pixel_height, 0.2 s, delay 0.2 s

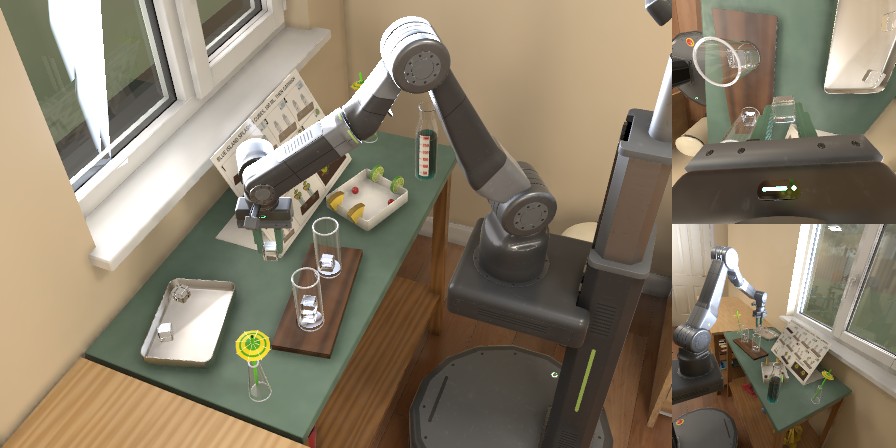R -204 1044 1090, -1 100 0, -100 -1 6, 30. Base. Camera 1220, -4 67 74, 100 6 0

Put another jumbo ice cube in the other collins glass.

R304217203500514499497 B500500500
